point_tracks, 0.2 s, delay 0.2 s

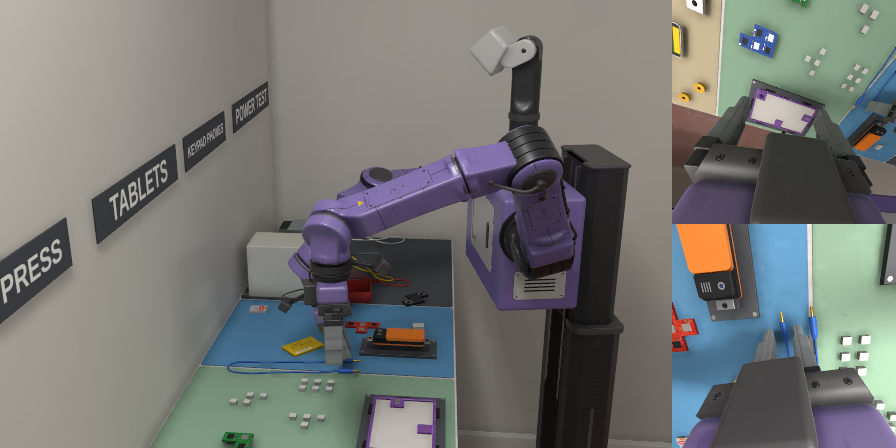R 16 269 1656, 33 90 29, -3 32 -95, 27. L -6 203 1329, 2 95 32, -5 -32 95, 94. Base. Camera 814, -2 -95 -32
0: (323.9, 300.1, 1.621)
1: (342.8, 343.9, 1.678)
2: (342.3, 354.4, 1.634)
10: (330.3, 276.9, 1.290)
11: (330.2, 327.0, 1.383)
12: (332.9, 357.9, 1.275)
base: (0.000, 0.000, 0.000)

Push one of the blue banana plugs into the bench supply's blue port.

0: (324.1, 306.7, 1.626)
1: (342.9, 350.3, 1.683)
2: (342.3, 360.8, 1.638)
10: (330.4, 276.6, 1.291)
11: (330.3, 326.8, 1.383)
12: (333.1, 357.6, 1.275)
